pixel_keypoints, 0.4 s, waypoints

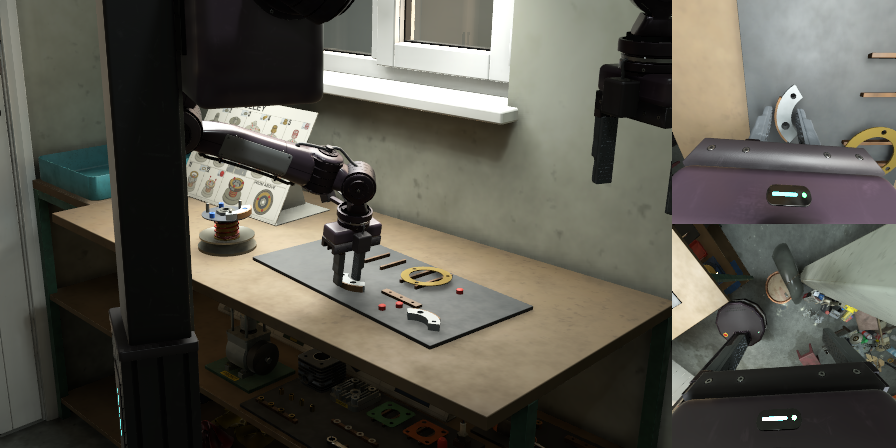R 315 -39 888, 0 95 31, 33 30 -90, 110. L 22 106 1714, -10 89 45, 83 -17 52, 34. Base. Camera 1466, 0 -95 -31

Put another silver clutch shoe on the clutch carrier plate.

R812270500761420500841468500 L516494500514572495506575505 B500500500
